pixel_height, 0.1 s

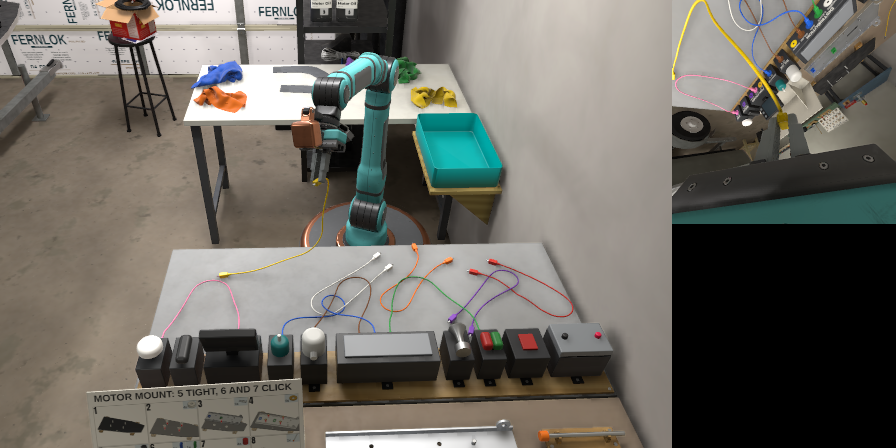R -34 804 1133, -13 70 -70, 84 -30 -46, 13. Camera 1209, 1 65 76, 100 -1 0

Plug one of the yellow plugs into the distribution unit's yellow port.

R328206338507485506487
